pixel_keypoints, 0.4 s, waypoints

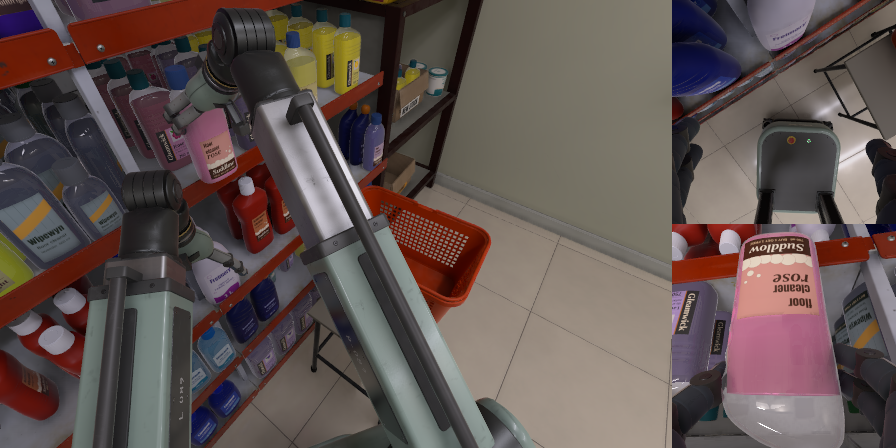R -246 -200 605, -55 10 83, -67 53 -51, 75, tips 0 -48 145, 12 44 146, -12 45 146. L -260 109 650, -3 62 78, 95 -22 21, 126, tips 0 75 145, 12 -74 147, -12 -74 147. Camera 1513, 0 -70 -72

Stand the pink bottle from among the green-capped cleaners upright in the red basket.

R396300466395332467356357478t500525496i500479497m500479497 L347529500
